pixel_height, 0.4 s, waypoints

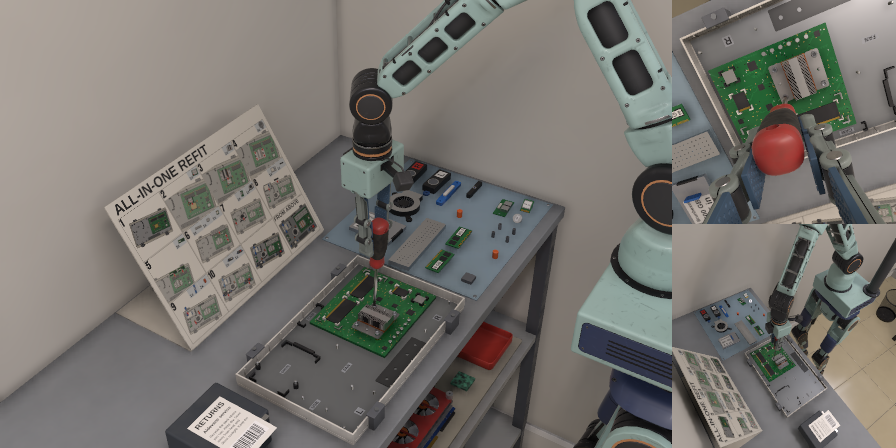R 38 893 1151, 1 100 2, -65 2 -76, 30. Base. Camera 1077, -2 60 80, 100 3 0

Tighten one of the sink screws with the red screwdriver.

R374238183499504501491 B501499500
